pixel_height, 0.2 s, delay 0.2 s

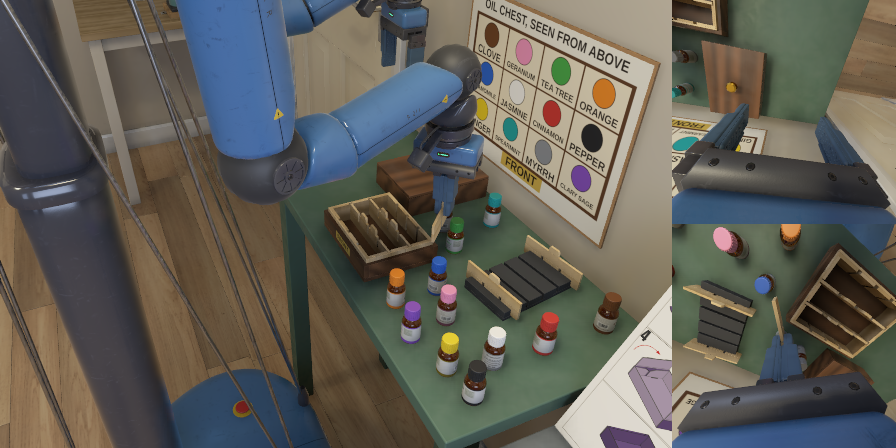R 166 539 786, 5 100 4, -91 3 42, 3. L 120 447 1123, 0 100 0, -38 0 92, 94. Base. Camera 657, -1 59 81, 100 1 0

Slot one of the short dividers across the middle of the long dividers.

R405193118504556500497 L399068210 B500500500
